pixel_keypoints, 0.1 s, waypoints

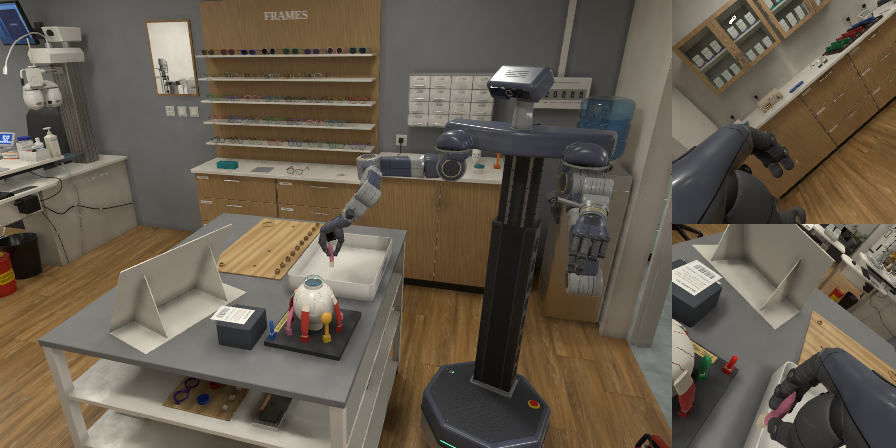R -15 94 1500, -1 95 32, -95 -11 29, 8, tips 15 33 124, 23 54 125, 6 59 125, -10 42 57, -22 42 52. L 582 107 1086, -20 98 4, 45 5 89, 39, tips 15 -20 124, 24 -74 125, 6 -73 125, -10 -40 66, -22 -39 59. Base. Camera 1688, -2 -93 -38

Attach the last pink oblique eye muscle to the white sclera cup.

R498505480499556481495554481t500506498i500499499m500494498r500500500l501500499 L747492500736563497737565503t500500500i500500500m500499500r500500500l500499500 B500500500
